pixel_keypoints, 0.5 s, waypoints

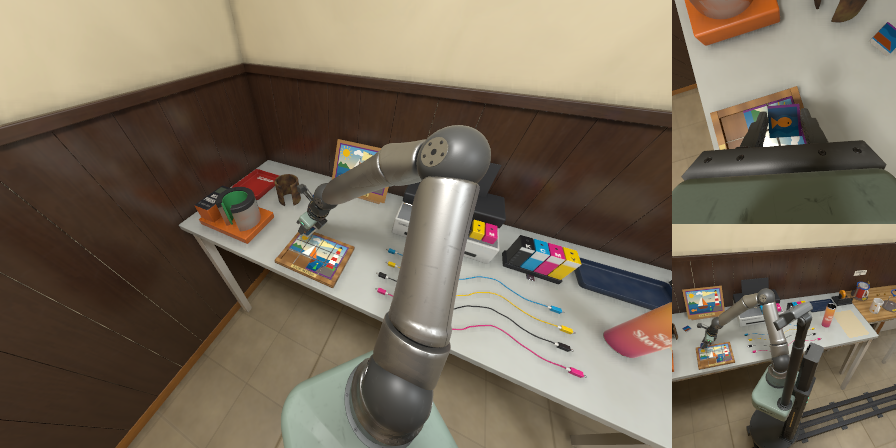R -109 10 831, -38 40 84, 62 -56 55, 47. Base. Head -21 45. Camera 678, 0 -71 -71

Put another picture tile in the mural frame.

R477479506461521468462504472 B500500500
